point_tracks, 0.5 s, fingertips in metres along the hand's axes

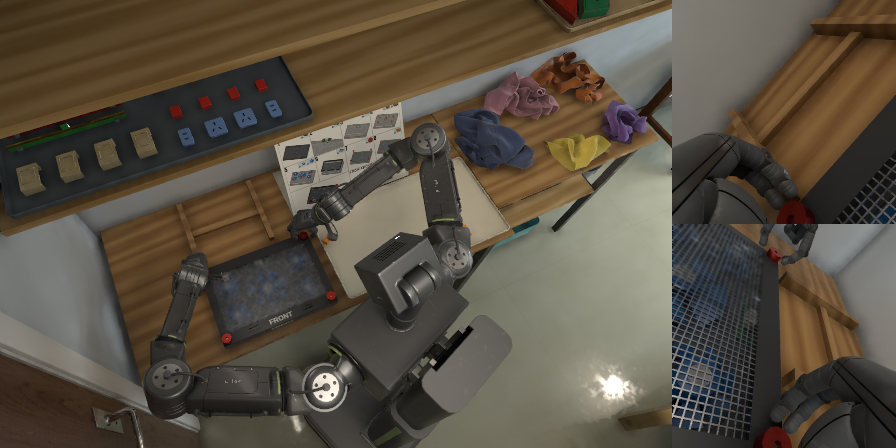R -97 34 1461, -2 46 89, -100 -6 1, 35, tips 13 16 105, 20 63 106, 5 63 106, -8 33 54, -18 33 48. L -380 140 1391, -4 48 87, 28 84 -45, 34, tips 13 -16 104, 20 -62 105, 6 -63 105, -9 -34 54, -18 -32 49. Base. Camera 1362, 4 -47 -88
0: (301.3, 215.4, 1.354)
1: (312.1, 234.9, 1.460)
2: (294.0, 233.8, 1.461)
3 thumb: (0.013, 0.016, 0.105)
4 index: (0.020, 0.063, 0.106)
5 middle: (0.005, 0.063, 0.106)
6 ring: (-0.008, 0.033, 0.054)
7 little: (-0.018, 0.033, 0.048)
10: (194.5, 253.8, 1.286)
11: (205.0, 280.0, 1.379)
12: (202.0, 263.2, 1.403)
13 thumb: (0.013, -0.016, 0.104)
14 index: (0.020, -0.062, 0.105)
15 middle: (0.006, -0.063, 0.105)
16 ring: (-0.009, -0.034, 0.054)
17 little: (-0.018, -0.032, 0.049)
base: (0.000, 0.000, 0.000)

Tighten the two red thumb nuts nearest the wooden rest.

0: (301.4, 214.6, 1.355)
1: (309.1, 228.2, 1.470)
2: (295.4, 239.0, 1.451)
3 thumb: (0.013, 0.015, 0.105)
6 ring: (-0.008, 0.034, 0.056)
7 little: (-0.018, 0.033, 0.050)
10: (194.2, 253.8, 1.285)
11: (210.5, 275.9, 1.385)
12: (195.7, 266.2, 1.397)
13 thumb: (0.013, -0.015, 0.104)
16 ring: (-0.009, -0.034, 0.055)
17 little: (-0.018, -0.033, 0.050)
